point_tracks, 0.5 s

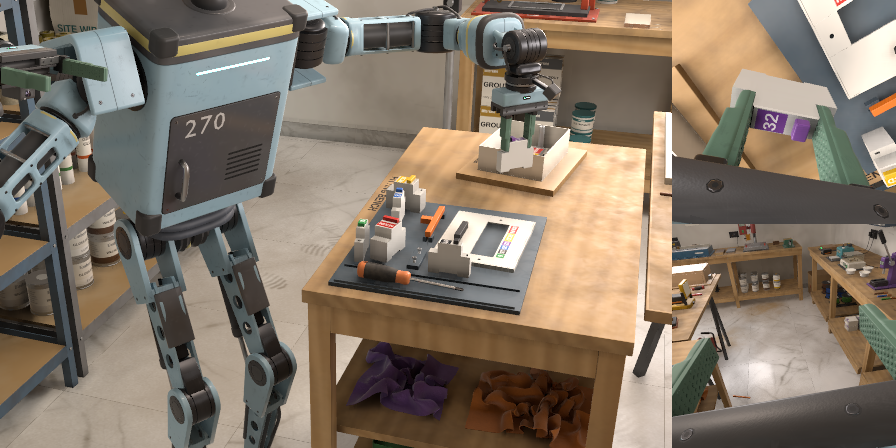R -369 -204 1250, 91 23 -35, -41 25 -88, 110. L 383 -172 1904, 1 91 42, -92 17 -36, 44. Base. Camera 1678, -1 -90 -43
0: (3.9, 62.4, 1.293)
1: (100.2, 72.1, 1.307)
2: (38.1, 82.2, 1.193)
10: (519.7, 87.4, 1.854)
11: (502.4, 144.3, 1.893)
12: (527.9, 140.1, 1.916)
base: (0.000, 0.000, 0.000)

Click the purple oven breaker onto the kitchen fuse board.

0: (4.0, 62.3, 1.293)
1: (100.3, 72.0, 1.308)
2: (38.1, 82.2, 1.193)
10: (527.3, 72.8, 1.955)
11: (511.1, 125.5, 2.004)
12: (535.1, 124.9, 2.005)
